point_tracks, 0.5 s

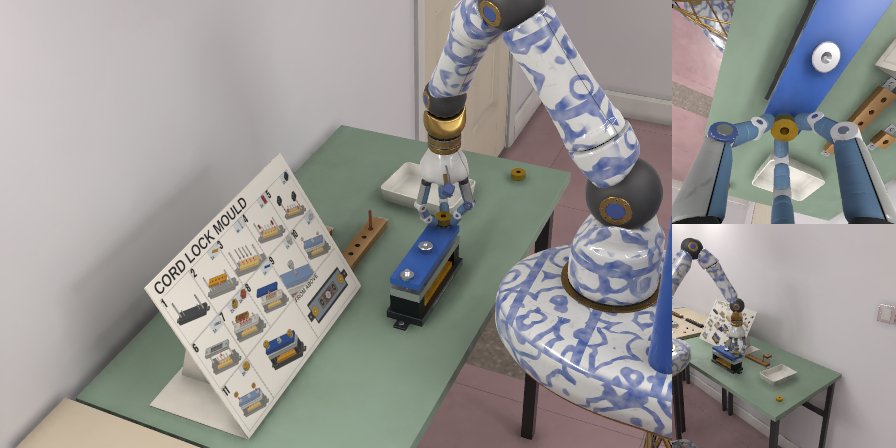R 201 -16 1910, 5 81 58, -87 -25 43, 24, tips 0 -20 147, 19 11 146, -17 6 146. Base. Camera 1209, -5 -82 -57
0: (443.2, 159.6, 1.841)
1: (453.4, 217.2, 1.901)
2: (431.9, 211.3, 1.920)
3: (0.000, -0.020, 0.147)
4: (0.019, 0.011, 0.146)
5: (-0.017, 0.006, 0.146)
base: (0.000, 0.000, 0.000)

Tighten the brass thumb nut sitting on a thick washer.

0: (440.9, 160.2, 1.840)
1: (440.1, 219.4, 1.898)
2: (440.6, 210.3, 1.921)
3: (0.000, -0.003, 0.139)
4: (0.006, 0.001, 0.138)
5: (0.001, 0.003, 0.137)
